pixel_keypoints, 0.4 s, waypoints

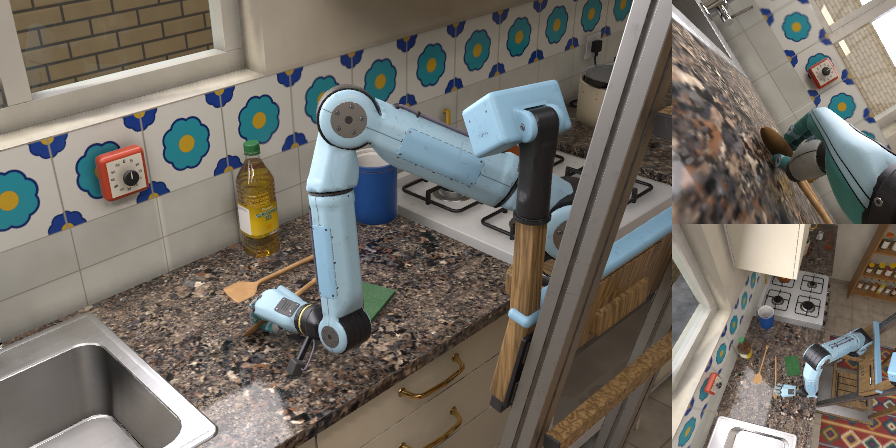R -150 199 1549, -34 35 87, -78 -63 -5, 0, tips 15 38 124, 20 54 126, 4 52 125, -12 52 121, -27 49 110. Camera 915, -4 -88 -47

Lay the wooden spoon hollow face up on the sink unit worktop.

R443622502429652500421642500t499507498i500495498m500499499r500499500l500500500
